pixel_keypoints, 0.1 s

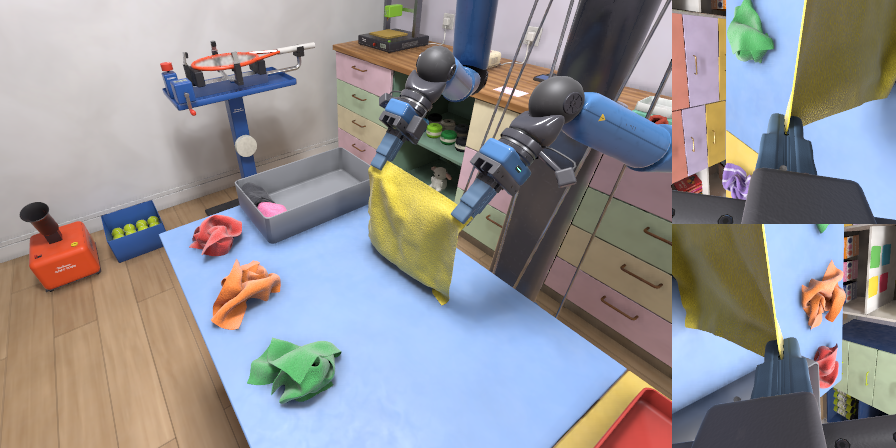R 92 -126 768, -49 86 12, -59 -22 -78, 2. L 215 -15 621, -58 79 21, 67 31 68, 2. Base. Camera 607, -3 -79 -62

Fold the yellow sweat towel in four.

R565342497540424507533417501 L664411497621501501616497507 B500500500
